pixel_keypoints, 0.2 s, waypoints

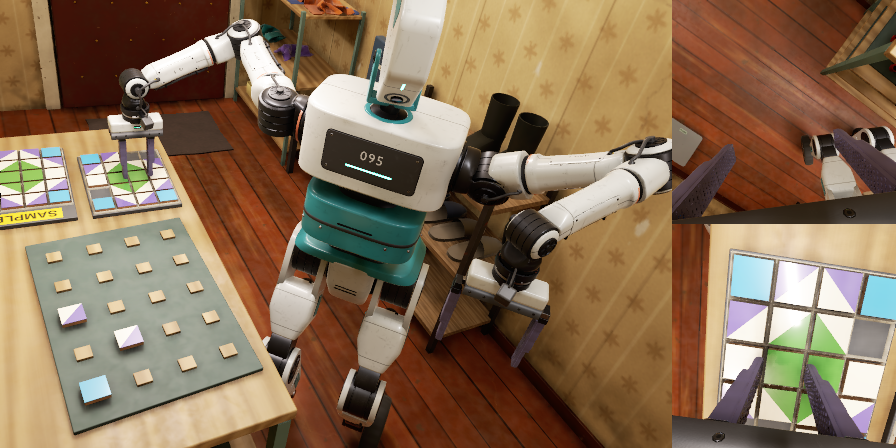R -541 -143 1588, -17 78 60, -88 15 -45, 54. L 256 217 1049, -17 78 60, -94 -32 15, 128. Base. Camera 971, 17 -78 -60

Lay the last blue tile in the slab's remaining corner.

R301358492317415493286419491
